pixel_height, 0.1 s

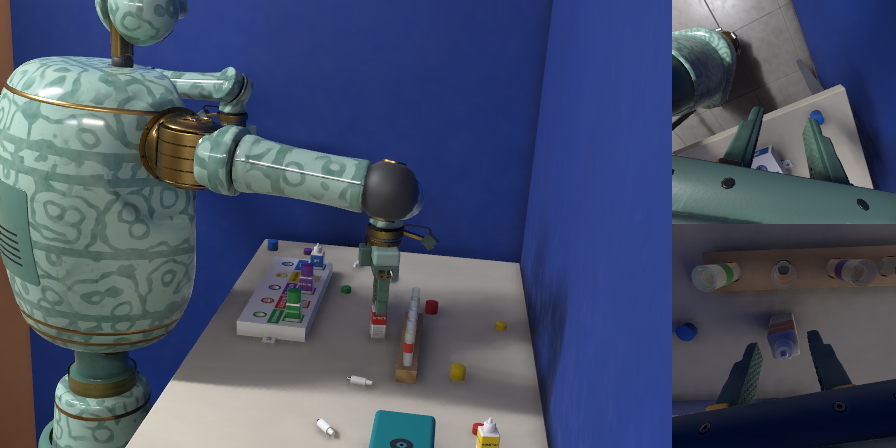R 117 663 1559, -1 100 0, 6 0 -100, 46. L -213 554 1994, 0 100 0, 71 0 71, 40. Base. Camera 731, 2 31 95, 100 -5 0

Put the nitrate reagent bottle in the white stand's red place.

R379309054500499500500 L230177177 B500500500
